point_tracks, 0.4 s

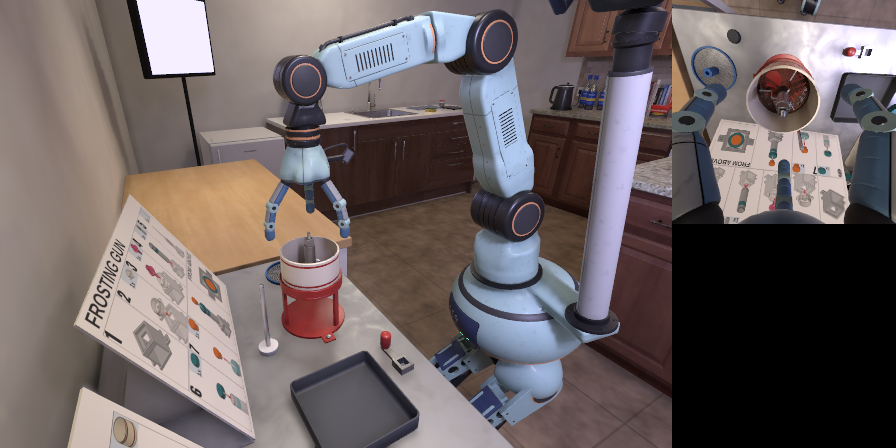R -52 -2 667, 3 91 42, 2 42 -91, 137, tips 0 -77 146, 66 38 147, -66 39 147. Base. Camera 498, -2 -91 -42
0: (303.5, 159.8, 0.616)
1: (309.3, 206.2, 0.738)
2: (305.3, 241.5, 0.596)
3: (0.000, -0.077, 0.146)
4: (0.066, 0.038, 0.147)
5: (-0.066, 0.039, 0.147)
base: (0.000, 0.000, 0.000)

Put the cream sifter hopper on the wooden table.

0: (305.3, 191.7, 0.641)
1: (295.4, 233.1, 0.758)
2: (324.4, 268.8, 0.627)
3: (0.000, -0.076, 0.147)
5: (-0.066, 0.038, 0.147)
